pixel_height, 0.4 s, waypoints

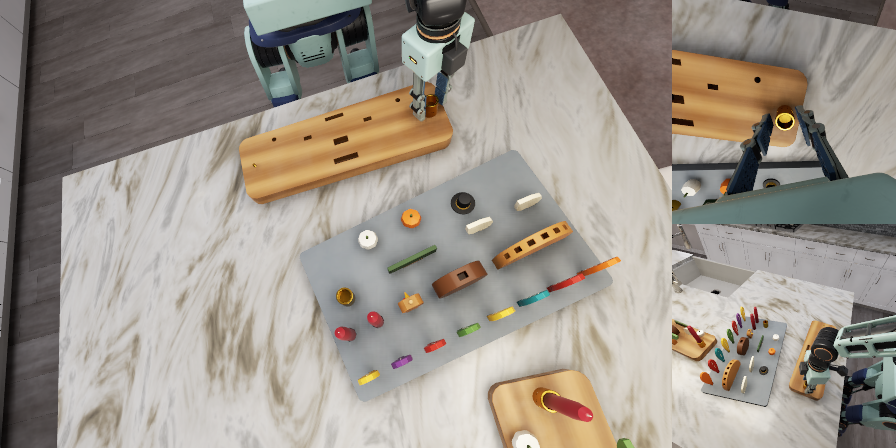R 76 631 450, 0 100 -1, 79 0 61, 42. Camera 700, -17 94 31, 98 17 0

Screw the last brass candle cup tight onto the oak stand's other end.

R427091130500491501500
